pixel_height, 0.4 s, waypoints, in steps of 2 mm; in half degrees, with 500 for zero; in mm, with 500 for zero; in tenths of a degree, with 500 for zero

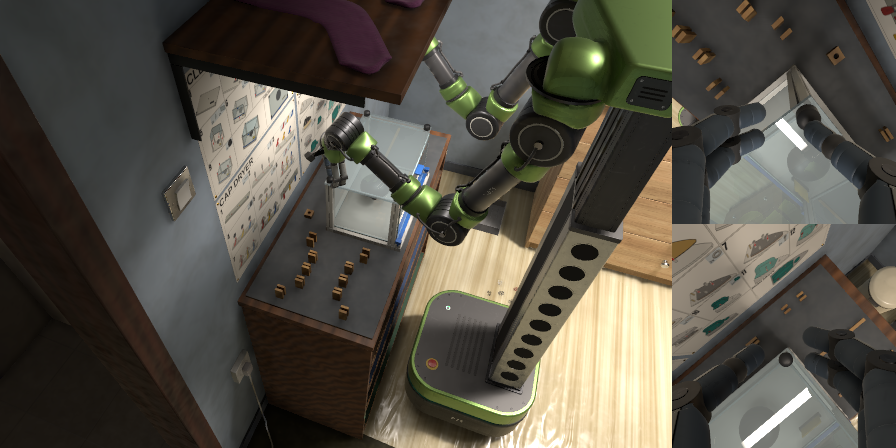R 97 943 1408, -26 88 39, 83 0 56, 30, tips 0 -24 146, 12 23 147, -12 23 147. L -12 1039 1057, -1 100 0, -41 -1 91, 30, tips 0 24 145, 12 -22 146, -12 -22 146. Base. Camera 2105, 0 76 65, 100 0 0

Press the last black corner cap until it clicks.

R366078581500500500501t500499501i500500500m500500500 L333181525500500500501t500500500i500499500m500499500 B500500500
